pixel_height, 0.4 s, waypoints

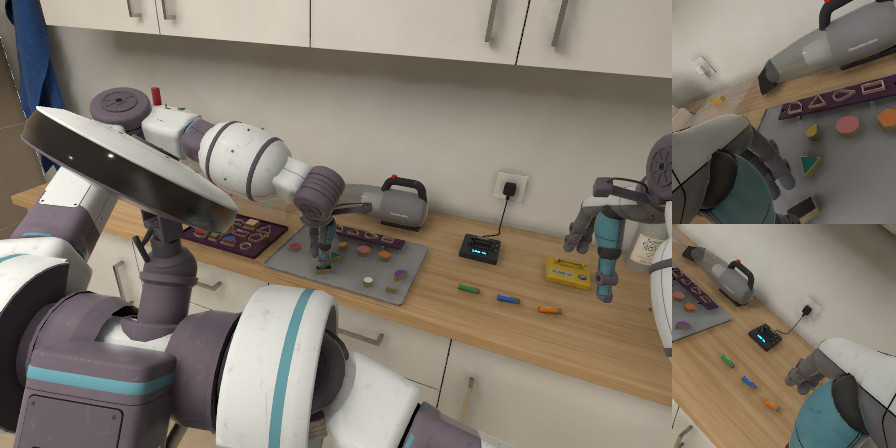R 437 389 596, 0 100 0, 16 0 99, 119, tips 21 -14 152, 30 130 154, 6 130 155. L -19 568 884, 0 100 1, 15 1 -99, 27, tips 22 -34 153, 33 -82 154, 9 -82 155. Base. Camera 623, 1 48 88, 100 -3 0

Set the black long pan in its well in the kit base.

R588265234 L322257047500500500501t500500500i500500501m500500500 B500500500
